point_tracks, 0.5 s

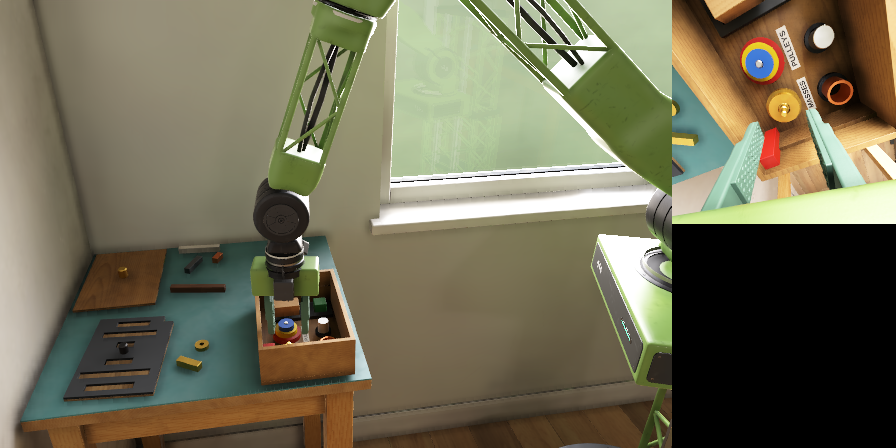R -85 189 981, 0 89 45, 100 0 -1, 48. Base. Camera 681, 0 -89 -45
0: (284.6, 271.6, 0.927)
1: (268.5, 328.8, 0.982)
2: (306.7, 328.9, 0.981)
base: (0.000, 0.000, 0.000)

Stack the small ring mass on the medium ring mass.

0: (284.5, 234.0, 0.979)
1: (269.4, 289.2, 1.037)
2: (305.5, 289.3, 1.036)
